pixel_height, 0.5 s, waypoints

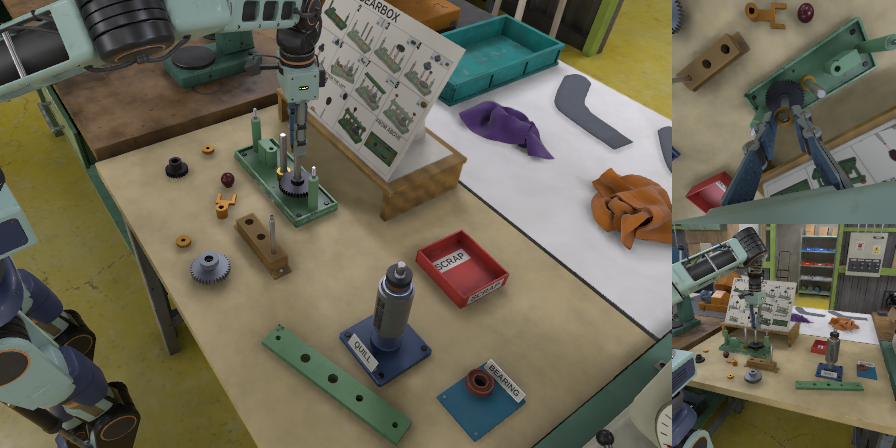R -47 667 899, 0 100 0, -29 0 96, 26. Base. Camera 826, 3 71 70, 100 -5 0

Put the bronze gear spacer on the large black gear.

R297143151500500500491 B500500500
